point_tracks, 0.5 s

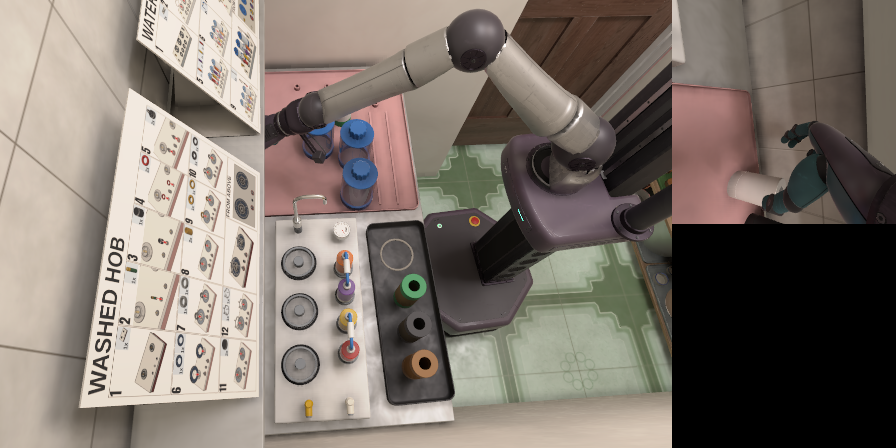R -212 -212 1073, -39 -16 91, -82 51 -27, 80, tips 15 -1 124, 24 94 125, 7 95 125, -10 41 66, -21 39 60. Base. Camera 1881, 3 -38 -92
0: (264.1, 140.0, 0.965)
1: (269.7, 132.2, 1.087)
2: (235.8, 150.0, 1.060)
3: (0.015, -0.001, 0.124)
4: (0.024, 0.094, 0.125)
5: (0.007, 0.095, 0.125)
6: (-0.010, 0.041, 0.066)
7: (-0.021, 0.039, 0.060)
base: (0.000, 0.000, 0.000)

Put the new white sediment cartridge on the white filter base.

0: (253.7, 128.4, 1.003)
1: (259.5, 116.3, 1.119)
2: (225.9, 132.8, 1.095)
7: (-0.021, 0.039, 0.059)
